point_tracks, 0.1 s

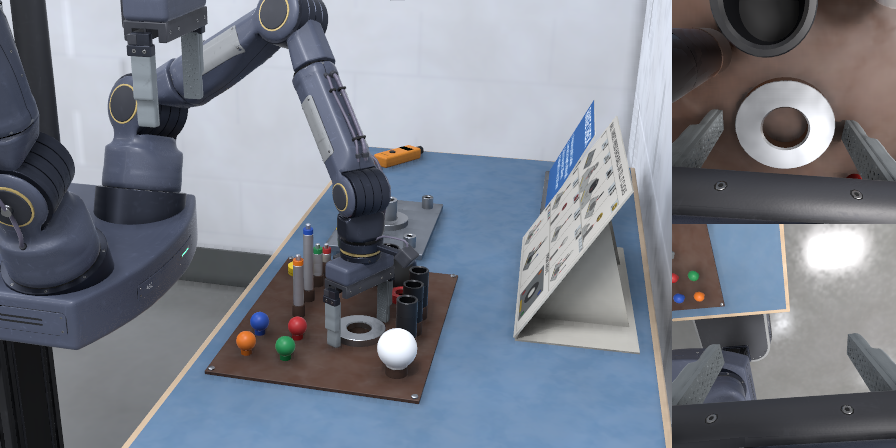R -177 -133 1010, -1 93 37, -24 36 -90, 110. L 36 161 1483, -1 93 37, -69 26 -68, 106. Base. Camera 1482, 1 -93 -37
0: (164.2, -14.4, 0.965)
1: (193.7, 85.6, 1.068)
2: (145.3, 115.0, 0.951)
10: (359.2, 255.2, 1.439)
11: (330.6, 338.5, 1.441)
12: (384.0, 311.6, 1.526)
base: (0.000, 0.000, 0.000)

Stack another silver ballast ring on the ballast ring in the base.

0: (164.2, -14.3, 0.965)
1: (193.7, 85.7, 1.068)
2: (145.4, 115.0, 0.951)
10: (359.1, 255.0, 1.439)
11: (338.1, 334.6, 1.452)
12: (377.1, 315.0, 1.514)
